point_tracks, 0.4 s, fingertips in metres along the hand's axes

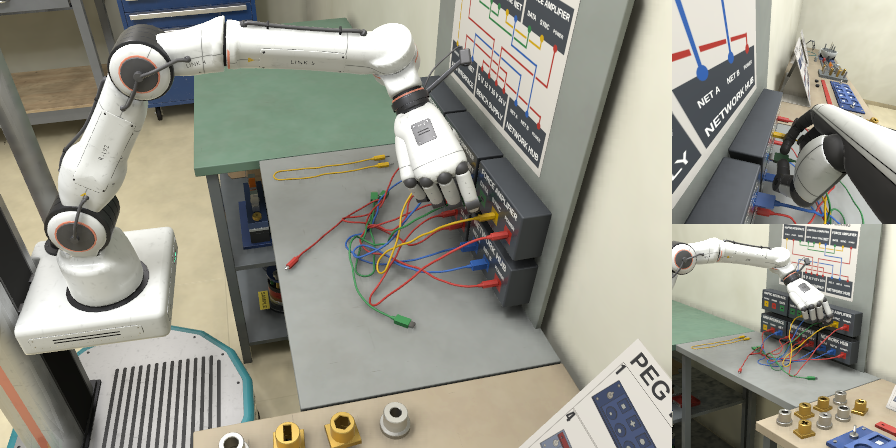R 233 -37 1020, 44 68 59, 5 64 -77, 0, tips 24 51 155, 29 81 157, 9 64 88, -14 62 79, -32 60 71. Base. Camera 775, -3 -78 -62
0: (443.6, 151.8, 0.949)
1: (464.2, 199.1, 1.028)
2: (466.7, 205.9, 1.012)
3 thumb: (0.024, 0.051, 0.155)
4 index: (0.029, 0.081, 0.157)
5 middle: (0.009, 0.064, 0.088)
6 ring: (-0.014, 0.062, 0.079)
7 little: (-0.032, 0.060, 0.071)
base: (0.000, 0.000, 0.000)

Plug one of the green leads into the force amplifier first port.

0: (444.2, 152.0, 0.949)
1: (465.3, 198.9, 1.028)
2: (467.9, 205.8, 1.012)
3 thumb: (0.025, 0.063, 0.149)
4 index: (0.028, 0.069, 0.150)
5 middle: (0.009, 0.065, 0.087)
6 ring: (-0.015, 0.062, 0.078)
7 little: (-0.031, 0.060, 0.071)
